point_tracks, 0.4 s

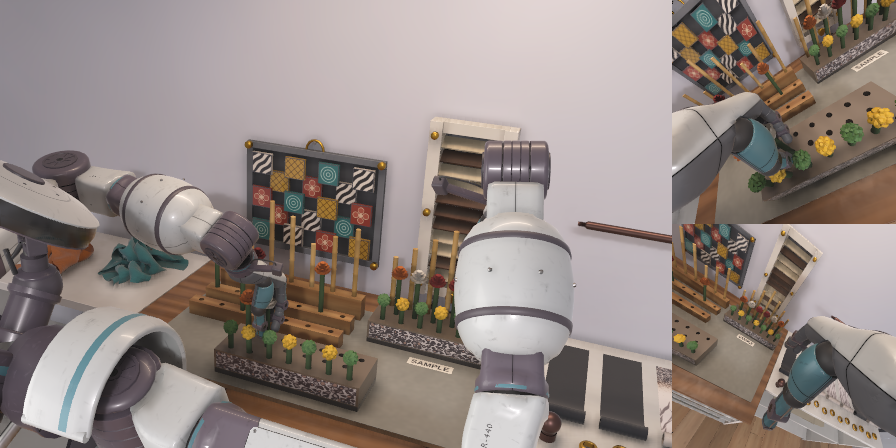R 248 91 1112, -5 93 38, 36 -34 87, 119, tips 21 -14 152, 30 130 154, 6 130 155. L -145 211 1431, -5 95 32, -36 28 -89, 16, tips 21 -40 153, 34 -77 155, 9 -77 154. Base. Camera 860, 5 -93 -38
0: (500.1, 210.2, 1.067)
1: (482.3, 298.4, 1.051)
2: (496.2, 263.1, 1.172)
3: (0.021, -0.014, 0.152)
4: (0.030, 0.130, 0.154)
5: (0.006, 0.130, 0.155)
10: (266.4, 271.3, 1.393)
11: (261.1, 328.6, 1.415)
12: (269.0, 321.4, 1.447)
13: (0.021, -0.040, 0.153)
14: (0.034, -0.077, 0.155)
15: (0.009, -0.077, 0.154)
base: (0.000, 0.000, 0.000)

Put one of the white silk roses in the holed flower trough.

10: (268.4, 262.5, 1.390)
11: (263.0, 320.1, 1.412)
12: (270.9, 313.0, 1.444)
13: (0.021, -0.041, 0.154)
15: (0.009, -0.076, 0.155)
